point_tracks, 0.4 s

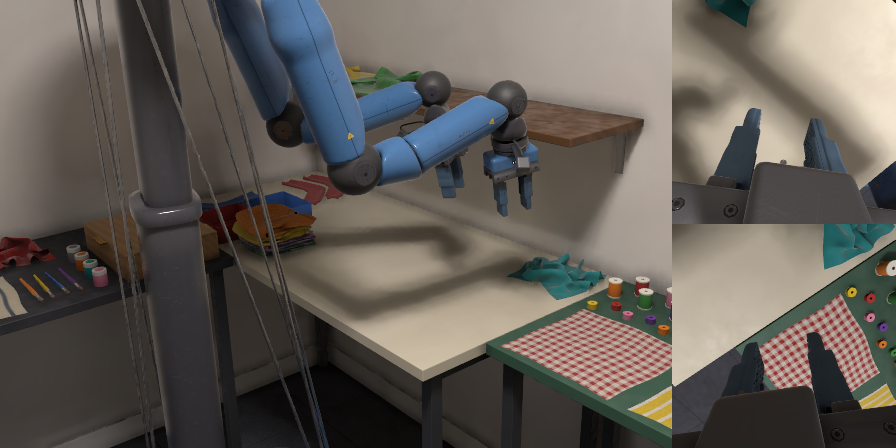R 355 -38 1541, 18 85 50, 95 -28 15, 40. L 254 -79 1678, 25 88 40, -47 47 -75, 41. Base. Camera 766, -5 -94 -34
0: (509.1, 149.9, 1.482)
1: (499.1, 208.1, 1.537)
2: (526.8, 199.8, 1.546)
10: (441.5, 135.1, 1.630)
11: (447.0, 192.6, 1.656)
12: (457.0, 180.4, 1.701)
base: (0.000, 0.000, 0.000)

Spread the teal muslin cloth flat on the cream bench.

0: (511.8, 148.9, 1.485)
1: (501.6, 206.8, 1.541)
2: (529.4, 198.5, 1.549)
10: (446.4, 134.1, 1.623)
11: (450.8, 191.8, 1.650)
12: (464.2, 179.6, 1.691)
